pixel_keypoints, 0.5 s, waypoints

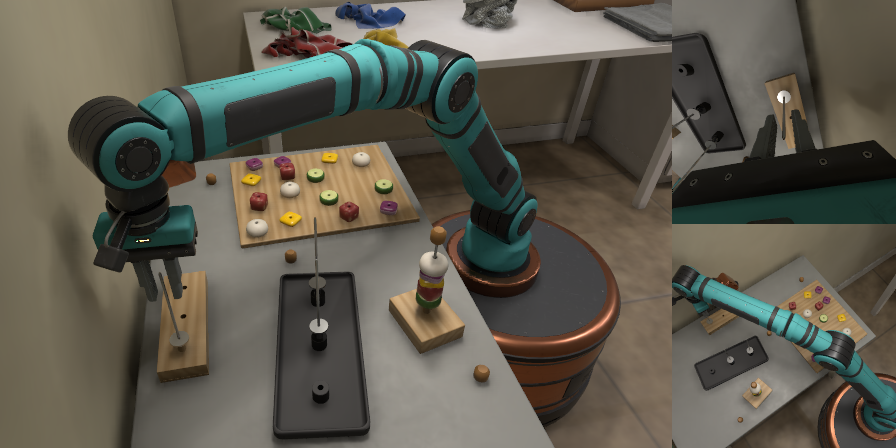R -230 87 701, 1 78 63, -99 9 -11, 22. Camera 660, 0 -78 -63

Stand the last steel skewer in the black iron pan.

R306482491335587490320590494
